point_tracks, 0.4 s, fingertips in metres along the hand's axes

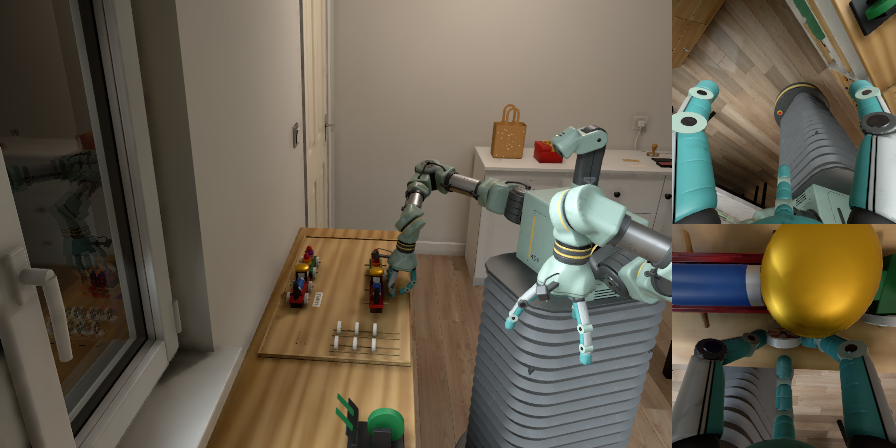R 198 217 1763, -14 91 39, 54 -26 80, 32, tips 0 -28 147, 23 14 147, -14 9 143. L 407 196 989, 0 92 39, -96 -11 27, 142, tips 0 82 147, 71 -41 147, -71 -41 147. Base. Camera 1697, 0 -92 -39
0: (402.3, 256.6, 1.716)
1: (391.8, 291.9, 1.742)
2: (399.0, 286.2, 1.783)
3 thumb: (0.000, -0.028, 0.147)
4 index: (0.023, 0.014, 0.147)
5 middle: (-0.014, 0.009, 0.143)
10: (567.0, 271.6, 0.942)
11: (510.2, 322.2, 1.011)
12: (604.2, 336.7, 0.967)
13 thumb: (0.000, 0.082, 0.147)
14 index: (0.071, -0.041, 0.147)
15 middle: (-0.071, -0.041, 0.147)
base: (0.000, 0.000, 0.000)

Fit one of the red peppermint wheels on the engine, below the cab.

0: (400.4, 256.4, 1.715)
1: (390.7, 291.2, 1.745)
2: (396.5, 286.5, 1.779)
3 thumb: (0.000, -0.026, 0.146)
4 index: (0.021, 0.010, 0.145)
5 middle: (-0.020, 0.011, 0.145)
10: (567.0, 271.6, 0.942)
11: (510.3, 322.1, 1.011)
12: (604.3, 336.6, 0.967)
